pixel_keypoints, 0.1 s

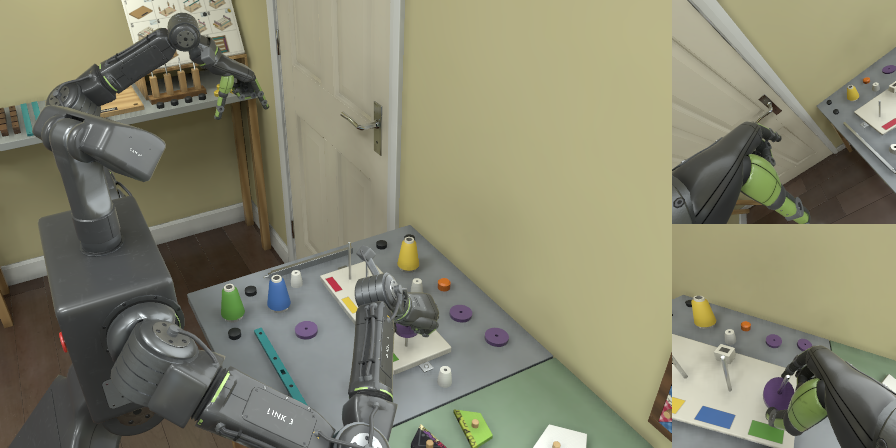R 147 205 1323, -10 59 80, 94 -20 26, 30, tips 17 15 124, 15 75 125, 6 45 63, -10 43 56, -22 42 51. L -219 -268 1527, 3 84 55, -90 26 -36, 72, tips 15 12 123, 15 -106 124, 6 -44 74, -10 -40 66, -21 -39 60. Base. Camera 978, -3 -84 -55

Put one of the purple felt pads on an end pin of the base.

R582621513563667513578660510t500512499i501488498m500500500r500500500l501499501 L400254500389334501423323499t500500500i500500500m500500501r500500500l501501500 B500500500
